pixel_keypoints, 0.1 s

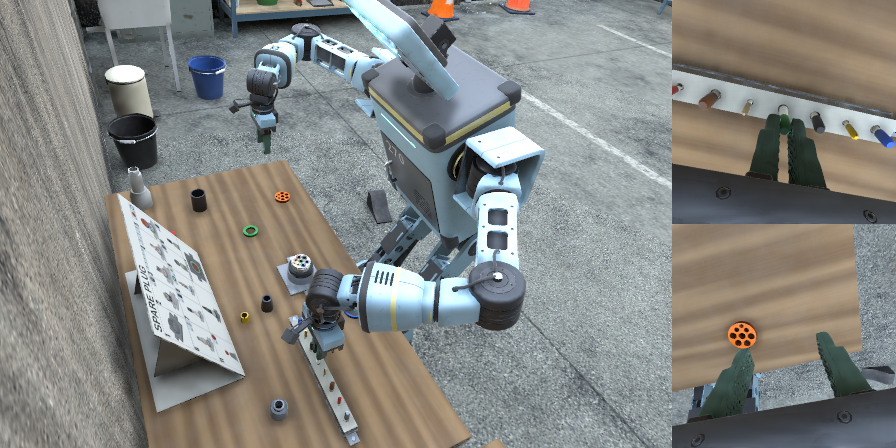R -231 -254 1421, -8 73 68, -41 -64 65, 58. L -37 285 999, -9 74 67, -44 -63 64, 9. Base. Camera 954, 8 -74 -67

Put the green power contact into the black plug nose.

R426329500 L485613493480657491484669496 B500500500
